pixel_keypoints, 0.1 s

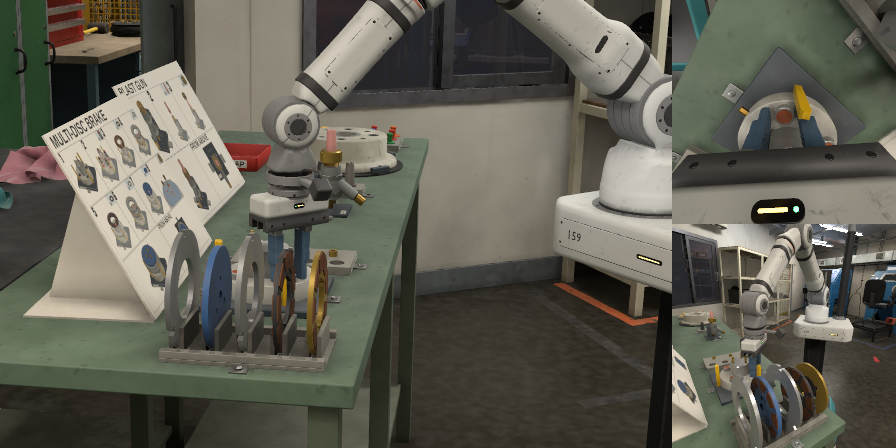R -70 72 1654, -2 97 26, -80 14 -59, 31. Base. Camera 545, 2 -97 -25

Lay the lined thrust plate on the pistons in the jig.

R453449500 B500500500
